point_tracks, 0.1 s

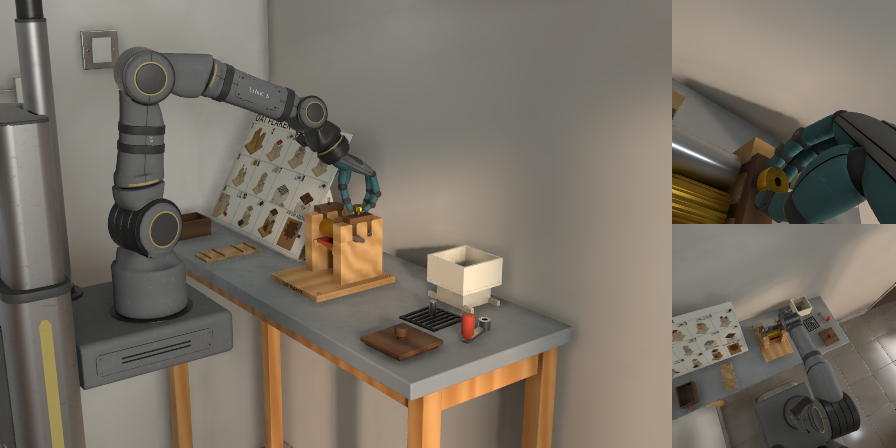R 42 -36 1709, 0 96 28, 96 -7 26, 17, tips 13 25 104, 20 54 105, 5 55 105. Base. Camera 610, -1 -96 -28
0: (357.2, 144.7, 1.676)
1: (347.4, 205.4, 1.704)
2: (365.5, 204.2, 1.714)
3: (0.013, 0.025, 0.104)
4: (0.020, 0.054, 0.105)
5: (0.005, 0.055, 0.105)
base: (0.000, 0.000, 0.000)

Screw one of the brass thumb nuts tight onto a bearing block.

0: (356.9, 144.4, 1.675)
1: (351.1, 204.1, 1.711)
2: (362.4, 204.6, 1.707)
3: (0.015, 0.038, 0.100)
4: (0.018, 0.046, 0.102)
5: (0.005, 0.046, 0.102)
